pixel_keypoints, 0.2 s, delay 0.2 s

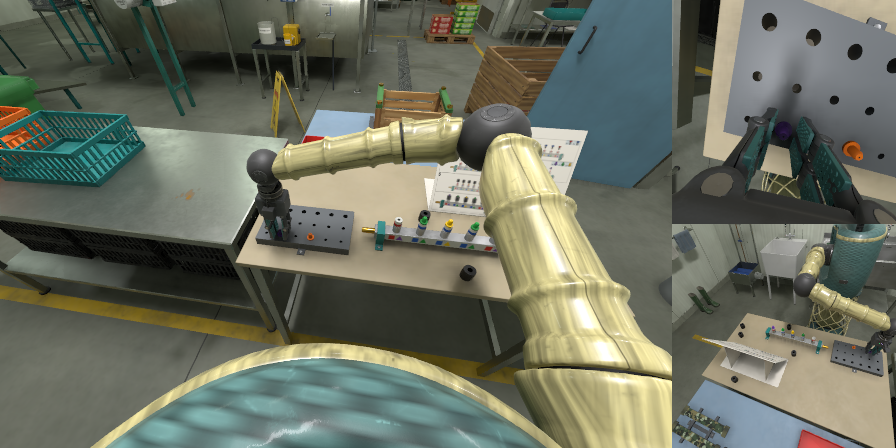R -174 18 788, -1 67 74, 99 12 -10, 28. Base. Camera 619, 0 -67 -74

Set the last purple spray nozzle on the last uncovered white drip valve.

R437464499440507497447507501 B500500500
